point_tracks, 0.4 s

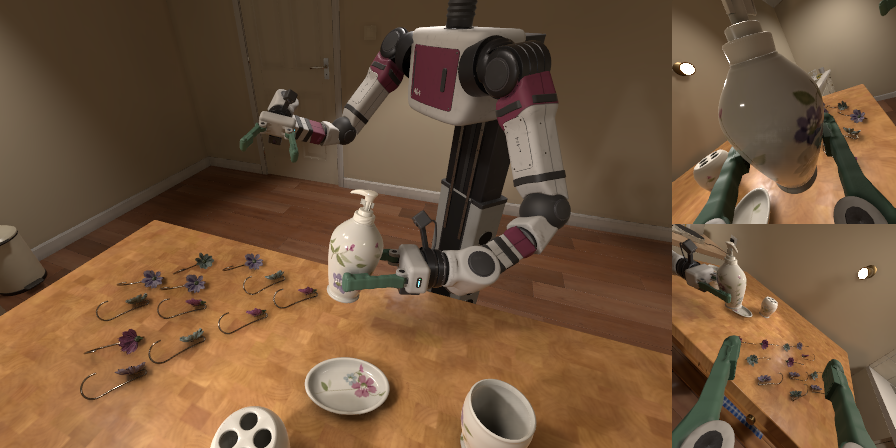R -151 -170 738, -4 73 -68, -97 -19 -15, 100. L 23 69 536, -100 -3 -4, -2 -41 91, 81. Camera 500, -4 -83 -56
0: (277.4, 121.3, 0.819)
1: (294.7, 154.4, 0.747)
2: (242.1, 142.3, 0.729)
10: (420.3, 266.9, 0.541)
11: (347.1, 250.1, 0.582)
12: (350.8, 282.2, 0.490)

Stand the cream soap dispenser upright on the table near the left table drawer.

0: (277.6, 121.1, 0.820)
1: (294.8, 154.2, 0.747)
2: (242.3, 142.1, 0.729)
10: (475.8, 279.9, 0.514)
11: (393.9, 270.8, 0.540)
12: (413.6, 308.5, 0.459)
